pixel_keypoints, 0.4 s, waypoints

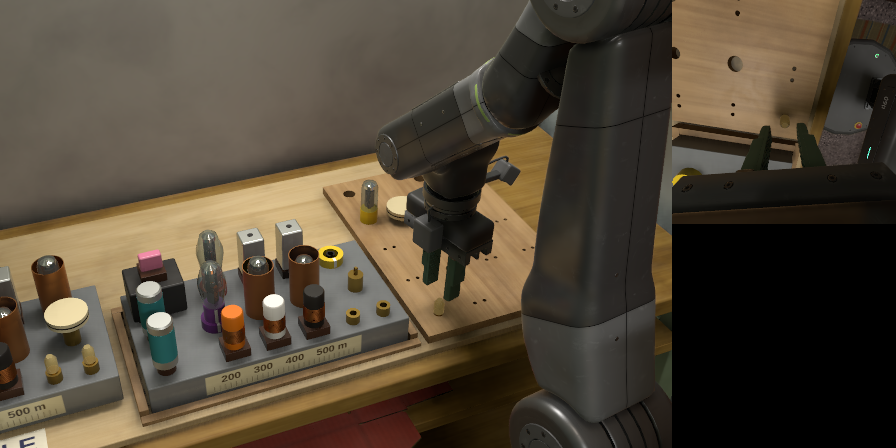R 137 76 1083, -1 81 59, 60 48 -64, 30. Base. Camera 1575, 1 -81 -59

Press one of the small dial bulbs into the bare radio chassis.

R609508520596610510607622527
